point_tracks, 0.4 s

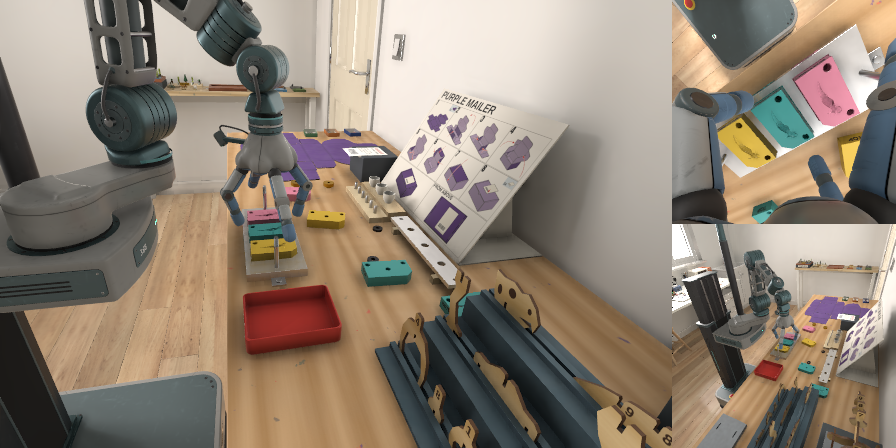R -130 -21 727, -5 89 46, 90 -16 40, 95, tips 0 -57 157, 125 0 137, 0 57 157, -125 0 138. Base. Camera 1186, 5 -89 -46
0: (265.9, 152.0, 0.672)
1: (238.3, 216.5, 0.704)
2: (296.0, 208.0, 0.750)
3: (0.000, -0.057, 0.157)
4: (0.125, 0.000, 0.137)
5: (0.000, 0.057, 0.157)
6: (-0.125, 0.000, 0.138)
base: (0.000, 0.000, 0.000)

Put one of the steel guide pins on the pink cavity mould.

0: (287.0, 135.3, 0.706)
1: (268.9, 197.3, 0.741)
2: (305.5, 190.7, 0.781)
3: (0.000, -0.038, 0.157)
4: (0.125, 0.000, 0.138)
5: (0.000, 0.039, 0.157)
6: (-0.125, 0.000, 0.137)
